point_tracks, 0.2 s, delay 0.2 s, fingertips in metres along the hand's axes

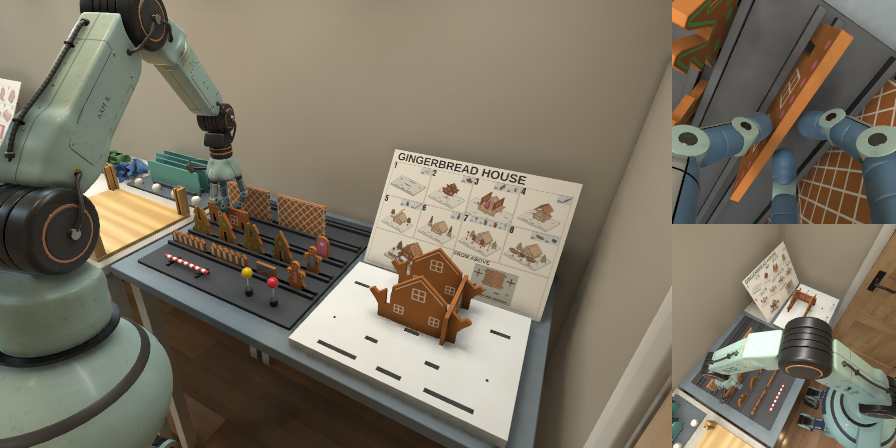R -308 -52 1100, -1 87 49, 50 -42 76, 22, tips 0 -18 147, 17 10 147, -17 10 147. Base. Camera 573, 1 -87 -49
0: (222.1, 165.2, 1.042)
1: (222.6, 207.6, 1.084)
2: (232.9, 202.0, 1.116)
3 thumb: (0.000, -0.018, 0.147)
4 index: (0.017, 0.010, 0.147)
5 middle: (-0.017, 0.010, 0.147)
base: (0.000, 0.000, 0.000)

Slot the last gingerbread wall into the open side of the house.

0: (222.3, 168.6, 1.046)
1: (224.8, 209.5, 1.095)
2: (231.0, 206.1, 1.114)
3 thumb: (0.000, -0.011, 0.145)
4 index: (0.007, 0.005, 0.144)
5 middle: (-0.008, 0.005, 0.144)
